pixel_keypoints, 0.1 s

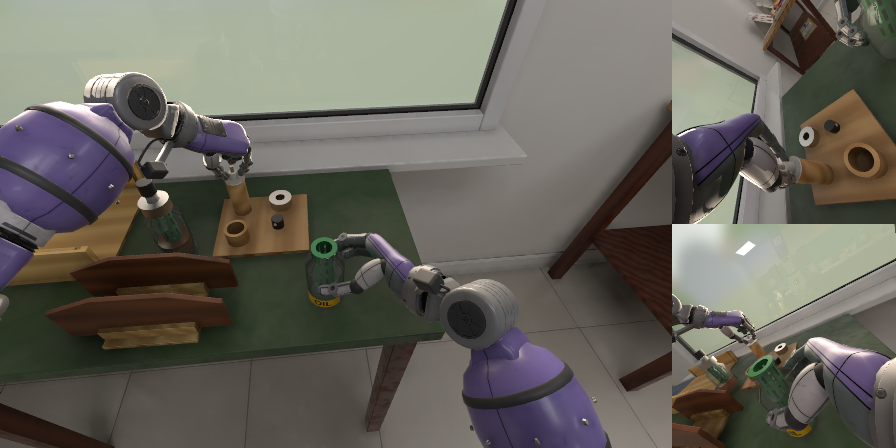R -13 71 500, -89 28 35, 4 -73 69, 53, tips 15 12 124, 21 79 125, 4 81 125, -12 78 121. L -194 -97 607, -17 38 91, -90 32 -30, 5, tips 15 -32 125, 16 -61 126, 7 -43 74, -10 -40 66. Base. Camera 484, 0 -69 -73

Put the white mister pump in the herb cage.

R565538504489592514492546494t500541488i499478496m500488498r500495500 L387360501392423502402419499t501483494i503515494m500500497r500500497 B500500500
